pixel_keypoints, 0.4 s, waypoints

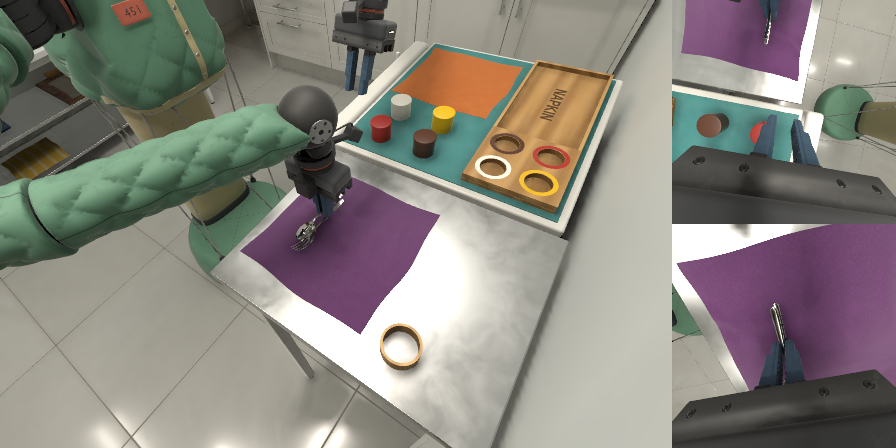R -22 -30 653, 9 60 80, 80 43 -42, 6. L 42 -281 682, -11 79 61, -80 -43 42, 22. Camera 532, -10 -60 -80

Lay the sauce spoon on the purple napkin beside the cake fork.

R480414515482475515495487511 L529192500
